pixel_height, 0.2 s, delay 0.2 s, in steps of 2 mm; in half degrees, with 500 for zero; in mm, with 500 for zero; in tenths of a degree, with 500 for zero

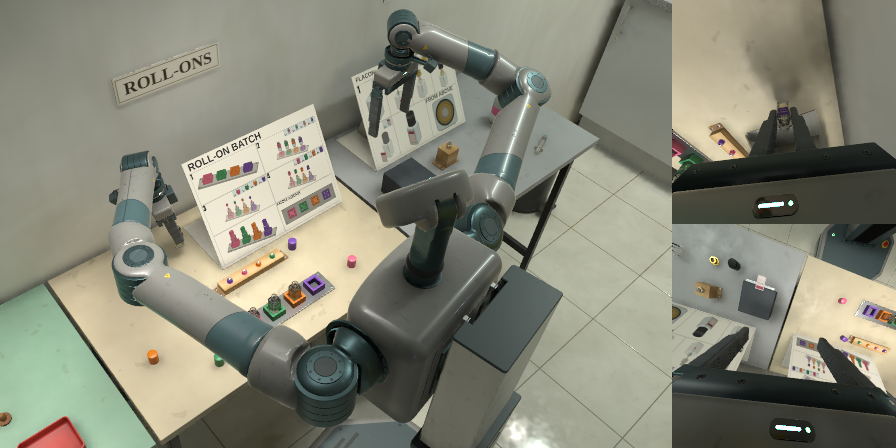R 203 1020 1352, 0 100 1, -63 1 -78, 128. L -339 1273 1148, 20 98 10, -46 0 89, 25. Base. Camera 2137, 5 72 69, 100 -6 0

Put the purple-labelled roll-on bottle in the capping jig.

R389118559 L182229469500500500475 B500500500
